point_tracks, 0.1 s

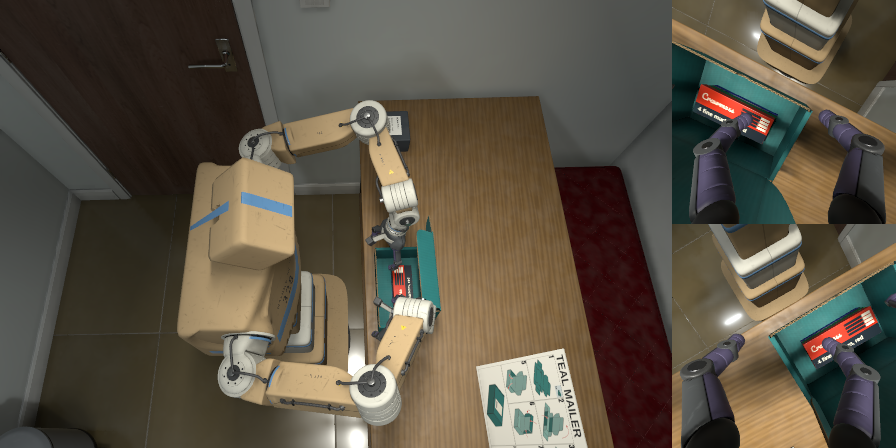R 137 257 1374, -25 17 95, 53 -80 29, 92, tips 0 -55 146, 0 54 147. L 138 86 1451, -15 52 84, -49 -78 39, 79, tips 0 50 147, 0 -45 148. Base. Camera 1501, -3 -39 -92
0: (400.9, 316.4, 1.259)
1: (374.3, 333.7, 1.358)
2: (394.4, 299.0, 1.390)
3: (0.000, -0.055, 0.146)
4: (0.000, 0.054, 0.147)
10: (392.4, 231.9, 1.350)
11: (373.4, 239.2, 1.470)
12: (391.2, 266.3, 1.431)
13: (0.000, 0.050, 0.147)
14: (0.000, -0.045, 0.148)
base: (0.000, 0.000, 0.000)

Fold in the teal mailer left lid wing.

0: (392.4, 287.6, 1.295)
1: (381.2, 317.8, 1.387)
2: (390.0, 277.2, 1.429)
3: (0.000, -0.060, 0.146)
4: (0.000, 0.059, 0.147)
10: (393.8, 203.1, 1.385)
11: (366.6, 222.1, 1.483)
12: (394.4, 243.4, 1.448)
13: (0.000, 0.052, 0.146)
14: (0.000, -0.050, 0.147)
